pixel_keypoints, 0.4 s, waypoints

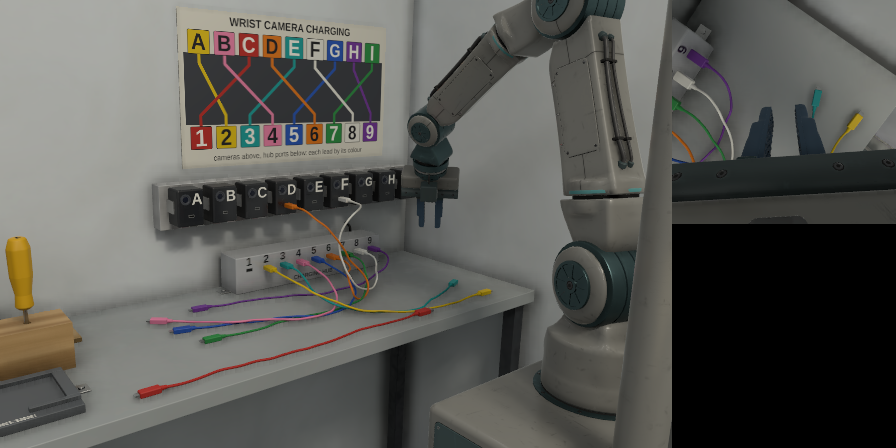R 195 -7 1262, 8 80 60, 98 6 -21, 22. Camera 401, 2 -98 -21

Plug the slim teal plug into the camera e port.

R612470523606538522625541516
